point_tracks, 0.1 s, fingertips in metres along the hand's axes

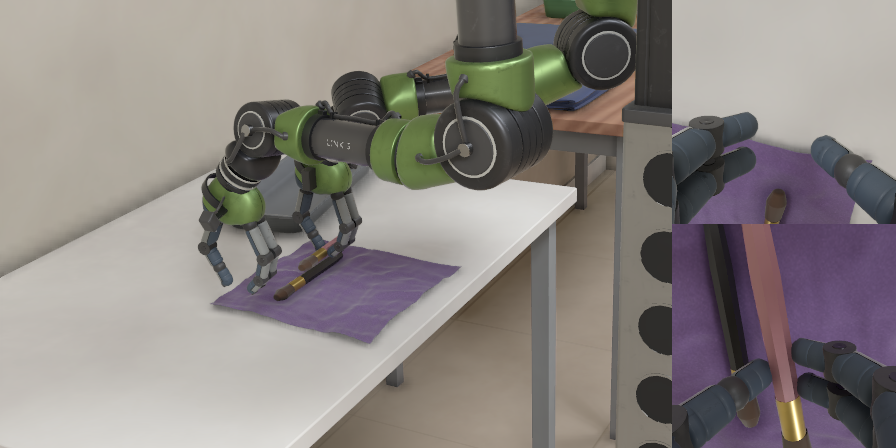R -12 30 1701, 7 93 36, 84 14 -52, 11, tips 0 -15 145, 12 12 146, -12 14 146. L -132 75 1571, 7 93 36, -89 -11 44, 32, tips 0 25 146, 12 -24 146, -12 -24 146. Base. Camera 718, -7 -93 -37
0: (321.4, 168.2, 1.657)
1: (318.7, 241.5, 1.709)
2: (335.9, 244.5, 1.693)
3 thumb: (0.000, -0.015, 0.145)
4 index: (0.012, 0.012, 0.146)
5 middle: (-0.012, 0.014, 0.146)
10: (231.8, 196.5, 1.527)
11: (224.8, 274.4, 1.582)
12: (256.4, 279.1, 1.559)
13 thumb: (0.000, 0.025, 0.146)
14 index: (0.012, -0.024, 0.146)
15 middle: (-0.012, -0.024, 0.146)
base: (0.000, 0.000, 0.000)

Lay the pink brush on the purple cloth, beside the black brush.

0: (320.1, 169.0, 1.656)
1: (320.6, 242.8, 1.705)
2: (331.6, 244.8, 1.695)
3 thumb: (0.000, -0.007, 0.142)
4 index: (0.012, 0.005, 0.143)
5 middle: (-0.012, 0.005, 0.142)
10: (230.4, 197.6, 1.526)
11: (223.4, 275.5, 1.581)
12: (255.1, 280.2, 1.558)
14 index: (0.012, -0.024, 0.147)
15 middle: (-0.012, -0.024, 0.147)
base: (0.000, 0.001, 0.000)
